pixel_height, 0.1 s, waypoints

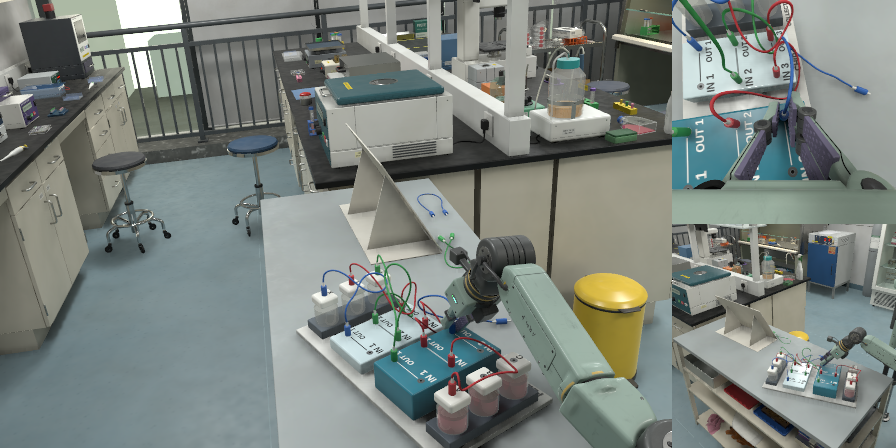R 164 651 980, -24 80 56, 92 0 39, 11. Base. Camera 750, -3 41 91, 100 8 0

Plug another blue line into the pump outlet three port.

R453319097499500499513 B500501500
